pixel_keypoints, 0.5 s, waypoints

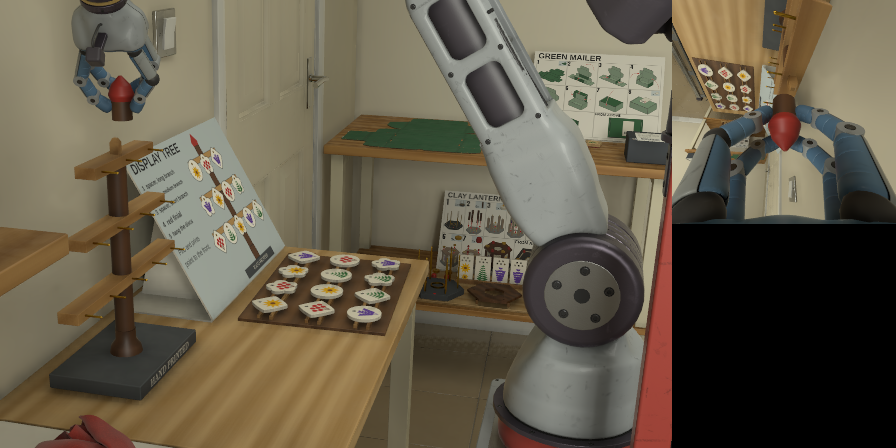R -291 -178 1237, -2 67 74, -100 -2 -1, 22, tips 19 -18 146, 18 19 146, -18 10 144, -18 -11 144. Base. Camera 614, 2 -95 -30

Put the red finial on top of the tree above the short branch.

R265196505289305505270304505t500506498i500491497m500500500r500500500 B500500500
